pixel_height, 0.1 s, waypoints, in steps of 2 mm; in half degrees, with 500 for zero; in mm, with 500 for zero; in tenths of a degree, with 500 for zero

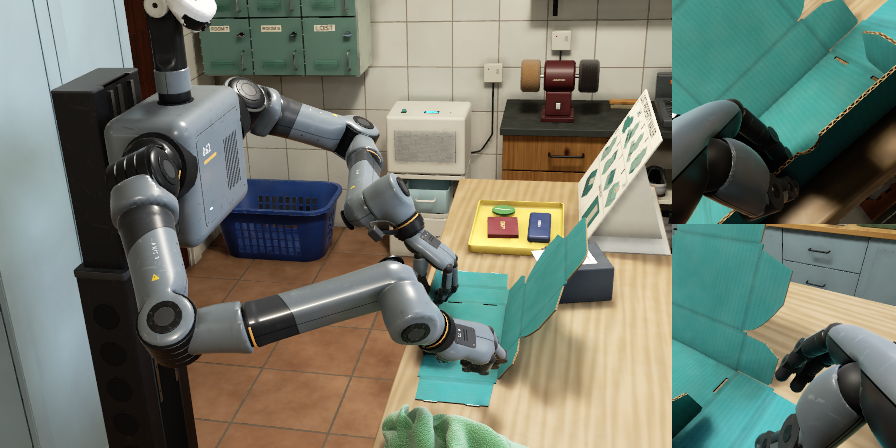R 171 770 1218, -3 82 58, 100 6 -2, 52, tips 17 13 124, 27 81 125, 6 81 125, -13 40 67. L 145 805 1493, -7 100 3, -93 -8 35, 0, tips 16 -41 122, 24 -56 124, 6 -54 124, -13 -51 120. Base. Camera 1688, -2 39 92, 100 5 0

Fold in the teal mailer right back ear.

R480364454522526491501t500500500i500500501m500500500r500500501 L431302436501500502501t505470484i499517492m500509496r500505498 B500500500
